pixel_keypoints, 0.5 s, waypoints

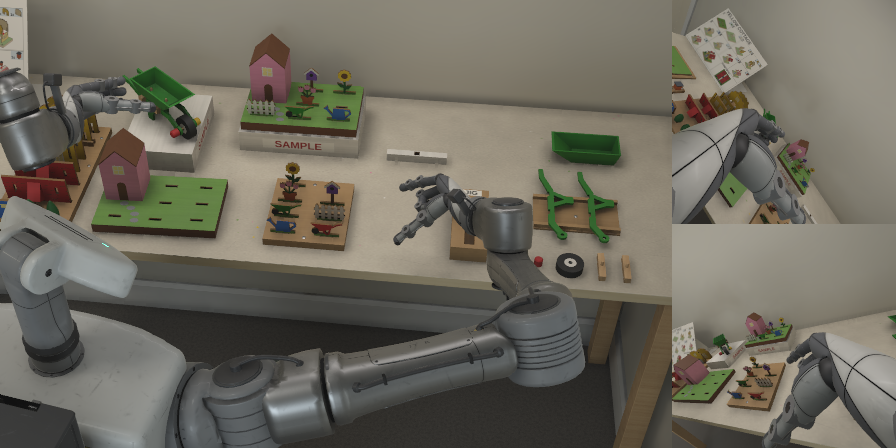R 116 -23 1776, -80 31 51, 16 -71 69, 74, tips 9 -10 133, 17 112 134, 7 47 80, -10 44 71. L -332 -211 1652, 84 -20 51, 55 32 -77, 104, tips 9 10 133, 25 -112 135, 6 -113 135, -11 -113 131. Base. Camera 1358, -1 -72 -69

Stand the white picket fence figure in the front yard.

R603423513544480517549436509t501513501i499483501m500500501r500500500 L226322500312319500282294500 B500500500
